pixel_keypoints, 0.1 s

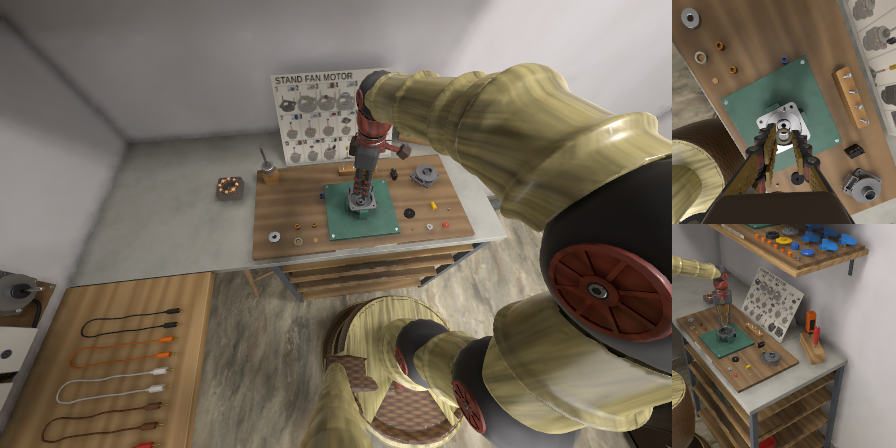R 80 -111 668, -1 47 88, 30 -84 45, 23. Camera 677, 0 -47 -88

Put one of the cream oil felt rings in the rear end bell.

R530408533524456531526443525
